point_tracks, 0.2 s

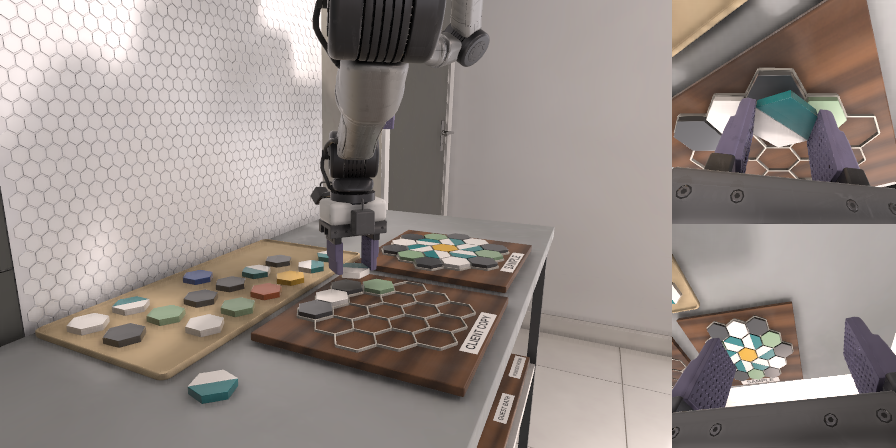R 101 -238 1172, 0 97 23, 47 -21 86, 94. L 26 62 788, 0 97 24, 93 -9 36, 47. Base. Camera 309, 0 -97 -23
0: (377.9, 71.6, 1.144)
1: (367.2, 124.7, 1.123)
2: (386.0, 123.1, 1.221)
10: (351.9, 187.6, 0.760)
11: (370.1, 258.8, 0.800)
12: (332.2, 263.7, 0.776)
base: (0.000, 0.000, 0.000)

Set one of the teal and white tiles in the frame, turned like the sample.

0: (377.8, 71.6, 1.144)
1: (367.1, 124.7, 1.124)
2: (385.9, 123.1, 1.221)
10: (361.4, 195.8, 0.730)
11: (378.7, 271.2, 0.762)
12: (342.4, 272.8, 0.755)
